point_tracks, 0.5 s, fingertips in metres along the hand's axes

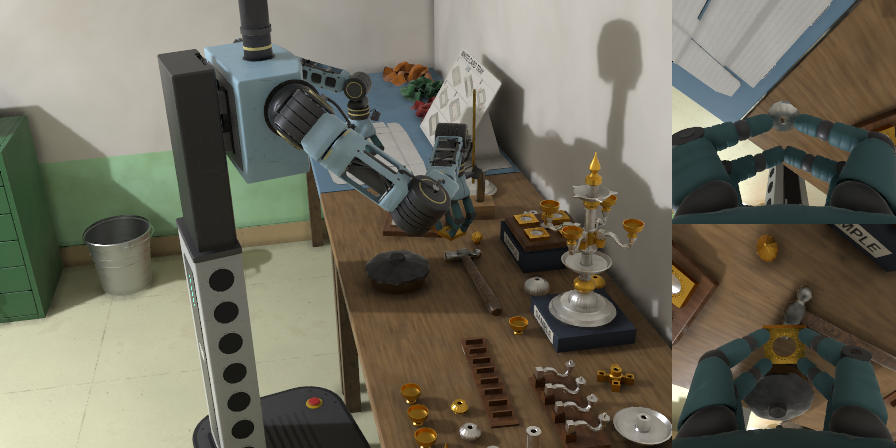R 271 4 1906, 6 89 45, 59 33 -74, 29, tips 19 -22 130, 19 23 130, -19 23 130, -19 -22 130. L 72 -176 2293, 6 89 44, 78 23 -57, 17, tips 19 16 109, 19 -17 109, -19 -6 108, -19 6 108. Base. Camera 967, -6 -89 -45
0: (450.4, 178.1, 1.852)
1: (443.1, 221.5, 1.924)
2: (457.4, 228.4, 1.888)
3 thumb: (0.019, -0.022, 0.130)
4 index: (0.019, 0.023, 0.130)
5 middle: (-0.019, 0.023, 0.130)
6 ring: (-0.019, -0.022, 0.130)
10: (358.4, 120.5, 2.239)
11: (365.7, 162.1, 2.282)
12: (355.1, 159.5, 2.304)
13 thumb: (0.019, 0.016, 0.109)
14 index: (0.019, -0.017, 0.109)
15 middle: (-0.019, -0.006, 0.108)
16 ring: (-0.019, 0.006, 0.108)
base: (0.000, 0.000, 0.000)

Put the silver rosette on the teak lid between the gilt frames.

0: (450.5, 178.1, 1.852)
1: (445.3, 222.5, 1.918)
2: (455.2, 227.3, 1.893)
3 thumb: (0.019, 0.004, 0.117)
4 index: (0.019, -0.018, 0.107)
5 middle: (-0.019, -0.018, 0.107)
6 ring: (-0.019, 0.018, 0.107)
10: (358.5, 120.5, 2.239)
11: (363.7, 161.5, 2.286)
12: (357.2, 160.0, 2.299)
13 thumb: (0.019, 0.012, 0.107)
14 index: (0.019, -0.010, 0.105)
15 middle: (-0.019, -0.001, 0.105)
16 ring: (-0.019, 0.001, 0.105)
base: (0.000, 0.000, 0.037)
